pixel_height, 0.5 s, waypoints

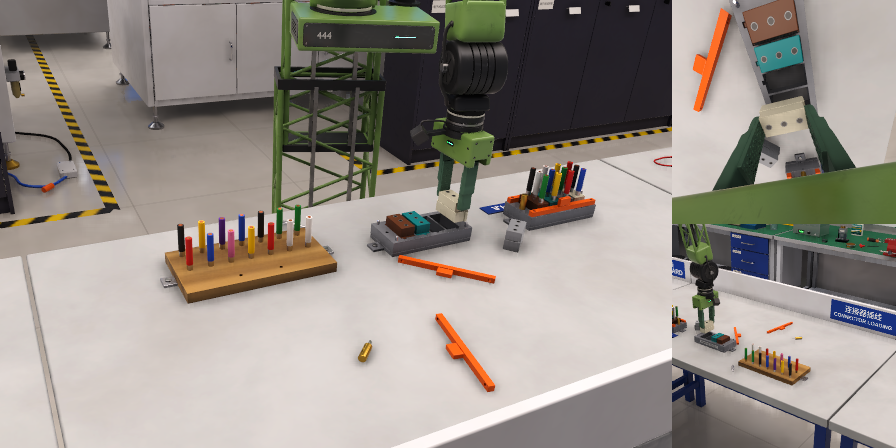R 242 509 1094, 1 100 0, -46 1 89, 51. Base. Camera 583, 3 46 89, 100 -6 0

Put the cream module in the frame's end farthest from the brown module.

R445204062501501500491 B500500500
